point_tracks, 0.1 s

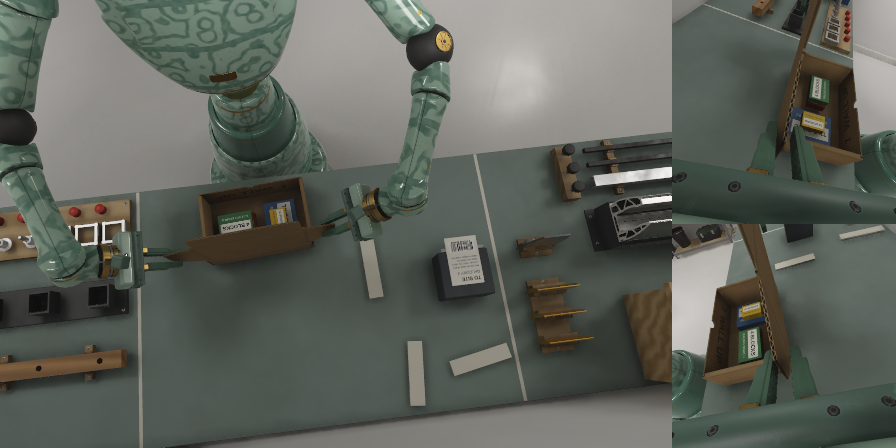R -348 75 1006, 78 1 62, 16 96 -22, 16. L -20 8 1019, -77 33 55, -25 -94 22, 16. Base. Camera 1160, 0 -25 -97
0: (115.2, 259.8, 0.932)
1: (174.1, 249.7, 1.010)
2: (175.5, 265.7, 1.003)
10: (370.2, 207.7, 0.953)
11: (324.0, 218.8, 1.023)
12: (328.0, 234.4, 1.015)
base: (0.000, 0.000, 0.000)

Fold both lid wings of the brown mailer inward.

0: (115.2, 259.5, 0.932)
1: (174.5, 253.2, 1.009)
2: (175.2, 262.3, 1.004)
10: (370.0, 207.5, 0.952)
11: (324.6, 222.3, 1.020)
12: (326.9, 231.0, 1.016)
